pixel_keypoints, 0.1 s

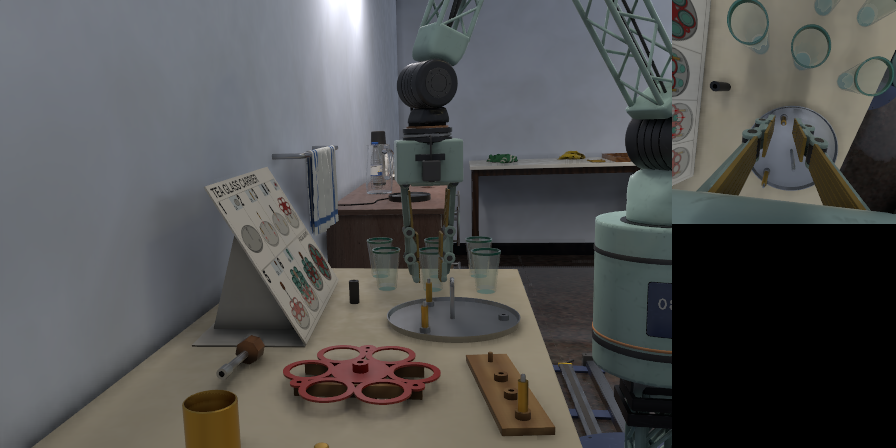R 175 83 1204, 4 99 16, 100 -3 -3, 37. Camera 358, -4 -99 -16

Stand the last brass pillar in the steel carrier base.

R593445474579543475608541475
